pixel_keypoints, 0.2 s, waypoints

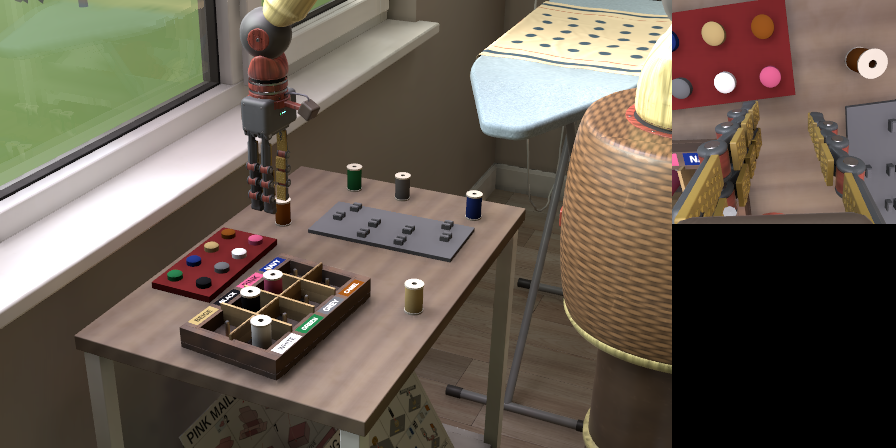R -106 -51 1679, 1 90 44, 51 -38 77, 44. Camera 1541, -1 -90 -44

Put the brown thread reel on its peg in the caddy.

R439340529431446529451427528
